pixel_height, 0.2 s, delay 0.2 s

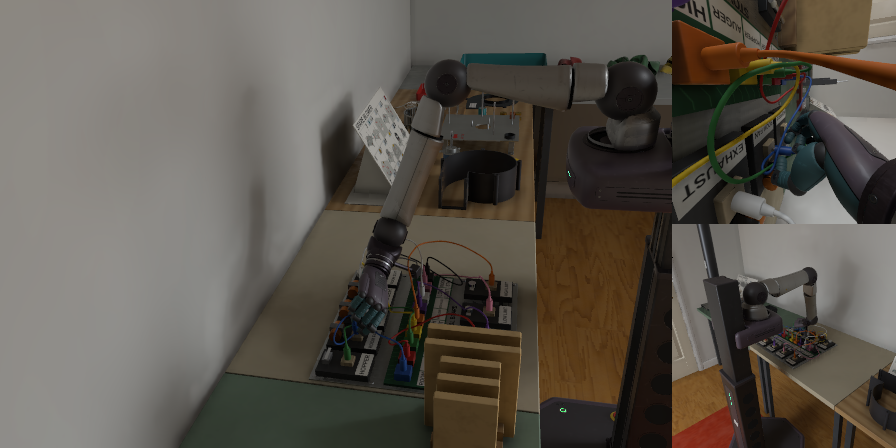R -16 839 1131, -66 72 -24, 27 -8 -96, 12, tips 17 28 107, 17 66 108, 6 44 74, -11 41 66, -22 39 59. Base. Camera 885, -3 46 89, 100 6 0

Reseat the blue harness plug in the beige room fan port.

R351330041534501481499t500500500i500500500m501500501r501500500l500500500 B500500500
